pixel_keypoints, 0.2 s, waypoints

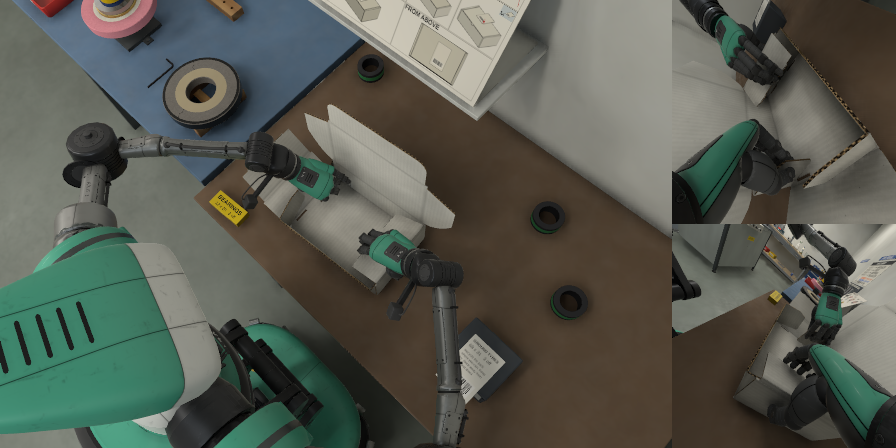R 98 86 1171, 1 27 96, -75 -63 18, 71, tips 15 14 124, 21 100 125, 4 100 125, -12 94 122, -27 86 110. L -26 -78 1257, 22 1 98, -86 -47 20, 0, tips 14 -34 124, 21 -48 125, 4 -47 124, -13 -46 121, -28 -89 109. Base. Camera 1183, -11 -37 -92

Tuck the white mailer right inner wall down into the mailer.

R545543511557581508529548509t500503500i500495501m500497501r500499500l499508498 L474442502484445502491451502t498487496i499506497m500501499l501499500
